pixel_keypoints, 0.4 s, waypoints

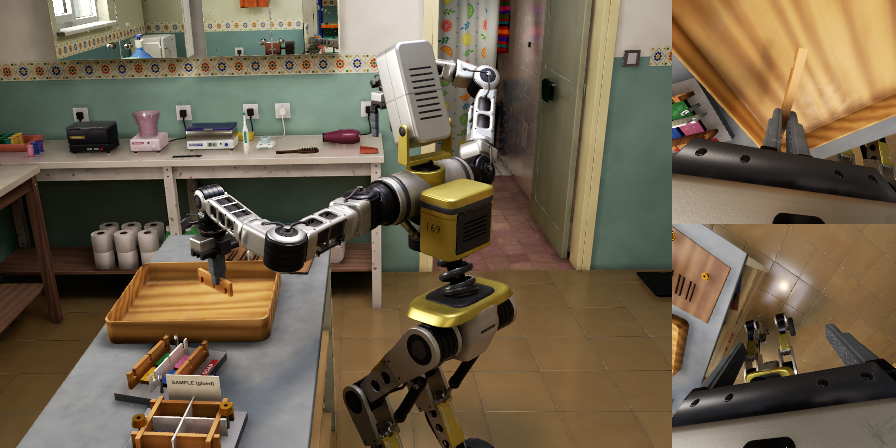R 164 -290 2091, 3 94 35, 75 -25 61, 110. L -291 134 1679, 3 93 36, 69 -28 67, 8. Base. Camera 831, -3 -94 -35

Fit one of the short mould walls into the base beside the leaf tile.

R552300500 L354547416362617418356622417 B500500500
